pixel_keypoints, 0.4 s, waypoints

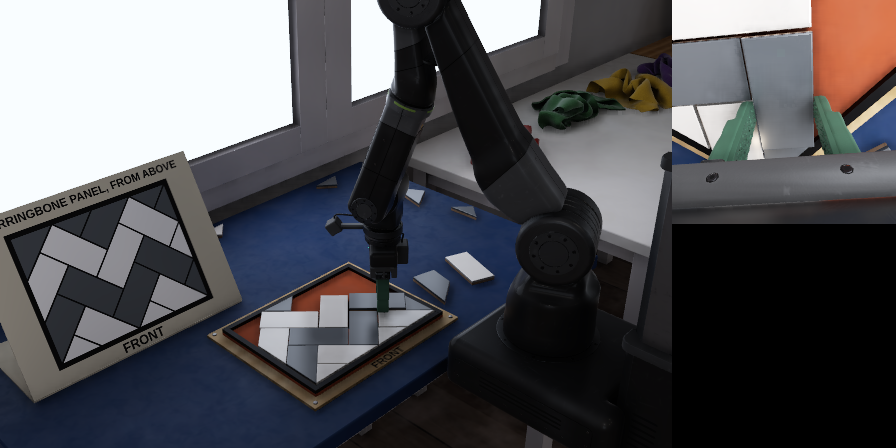R 85 132 1585, 2 88 47, 1 -47 88, 50. Base. Camera 903, -1 -88 -47

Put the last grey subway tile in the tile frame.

R545521499546625495544588504 B500500500
